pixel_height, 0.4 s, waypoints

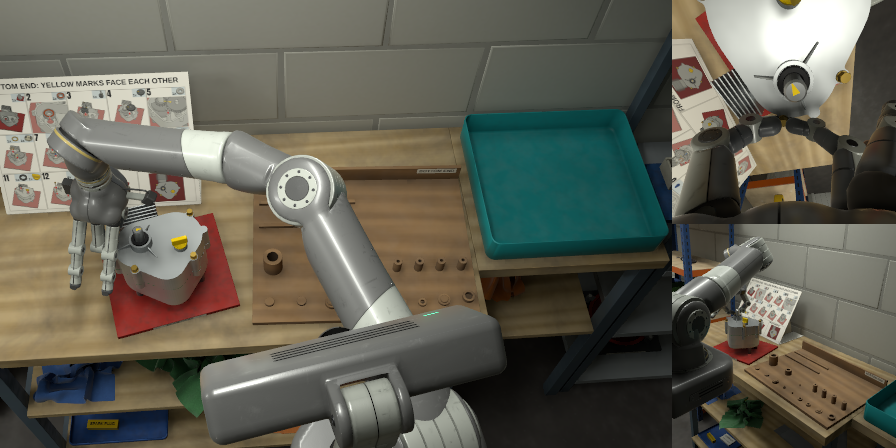R -370 1274 794, 0 100 0, -18 0 -98, 4, tips 0 -15 158, 30 124 158, 0 12 160, -30 123 158. Base. Camera 1441, 4 84 54, 100 -4 0

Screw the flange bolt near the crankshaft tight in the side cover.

R114232166500589500496t500503499i500489510m500494497r500489509 B500500500
